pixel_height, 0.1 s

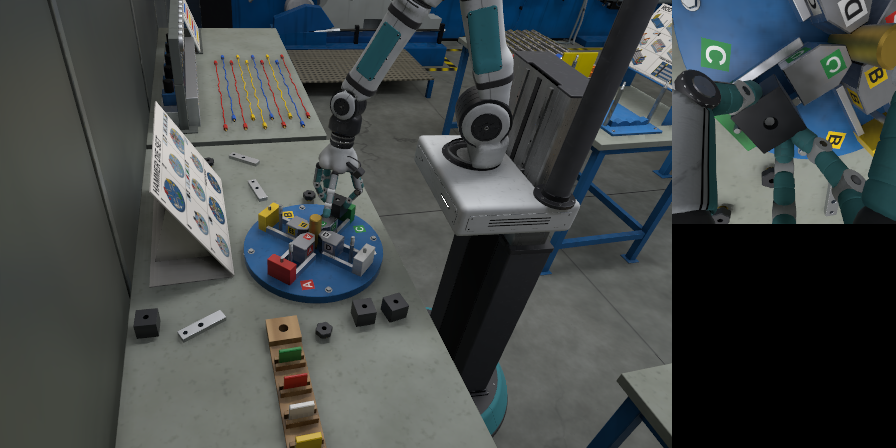R 46 728 1024, -8 98 -15, -90 -1 44, 30, tips 0 -42 146, 112 -36 130, 7 12 146, -8 11 146, -108 -35 133. Base. Camera 835, 5 62 78, 100 -8 0

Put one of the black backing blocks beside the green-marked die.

R332198103500500501485t500531486i500500500m500478489r503476485l500500500 B500500500
